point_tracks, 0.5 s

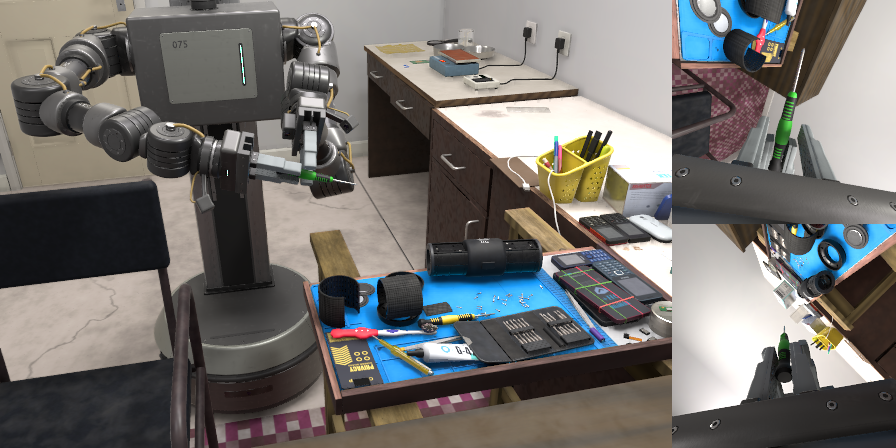R -72 -86 1008, 98 18 9, -17 52 84, 16. L -47 -90 1016, 3 85 -53, 17 -53 -83, 35. Camera 611, -3 -89 -46
0: (221.5, 158.9, 0.997)
1: (293.5, 165.8, 0.993)
2: (291.2, 178.3, 1.022)
10: (307.0, 116.9, 1.079)
11: (309.4, 160.0, 0.993)
12: (305.1, 179.4, 1.039)

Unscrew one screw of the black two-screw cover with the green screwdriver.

0: (221.4, 158.7, 0.997)
1: (292.8, 168.4, 0.999)
2: (291.5, 175.5, 1.016)
10: (323.2, 106.5, 1.097)
11: (326.9, 142.7, 0.996)
12: (318.8, 174.8, 1.077)
